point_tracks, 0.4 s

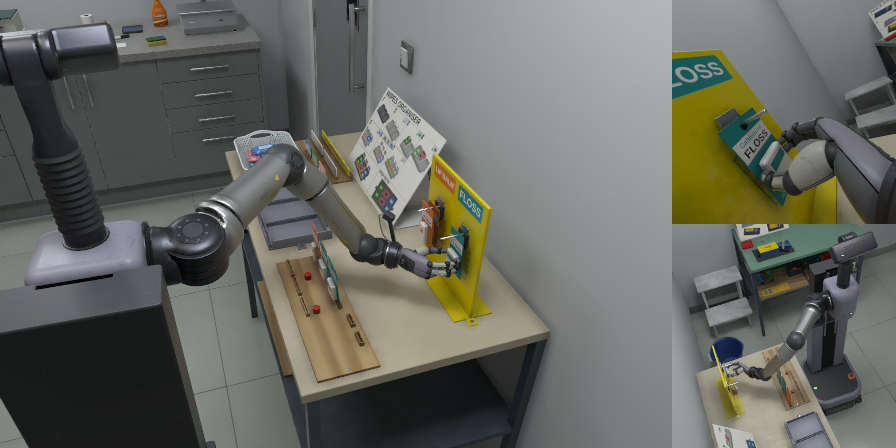R 262 77 1242, 95 -12 28, 30 55 -78, 36, tips 12 15 104, 20 63 105, 5 63 105, -8 36 47. Base. Camera 1744, -1 -82 -57
0: (401.3, 264.0, 1.208)
1: (443.6, 249.4, 1.264)
2: (455.0, 263.9, 1.220)
3: (0.012, 0.015, 0.104)
4: (0.020, 0.063, 0.105)
5: (0.005, 0.063, 0.105)
6: (-0.008, 0.036, 0.047)
base: (0.000, 0.000, 0.000)

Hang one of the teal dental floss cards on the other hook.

0: (401.4, 264.4, 1.208)
1: (442.8, 248.6, 1.268)
2: (456.1, 265.6, 1.217)
3: (0.012, 0.009, 0.104)
4: (0.020, 0.068, 0.105)
5: (0.005, 0.069, 0.105)
